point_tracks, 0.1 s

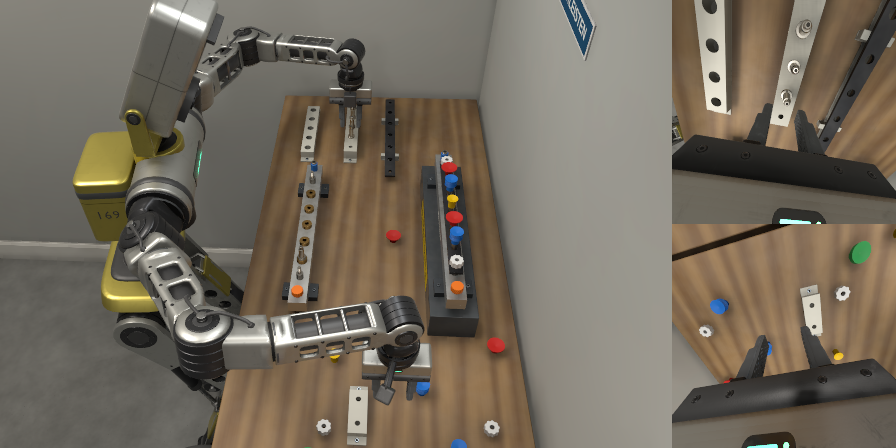R 100 292 1090, 1 70 71, -100 -3 5, 46. L 40 -281 1721, 1 71 71, 100 4 -5, 32. Base. Camera 1113, -2 -70 -71
0: (396.0, 352.3, 1.005)
1: (411.3, 391.3, 1.089)
2: (373.2, 389.5, 1.092)
10: (349.8, 83.4, 1.637)
11: (359.0, 121.4, 1.720)
12: (340.1, 120.9, 1.723)
base: (0.000, 0.000, 0.000)

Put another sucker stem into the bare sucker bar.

0: (396.0, 352.2, 1.005)
1: (411.3, 391.2, 1.089)
2: (373.2, 389.4, 1.092)
10: (350.6, 88.1, 1.658)
11: (359.8, 125.3, 1.741)
12: (341.0, 124.7, 1.744)
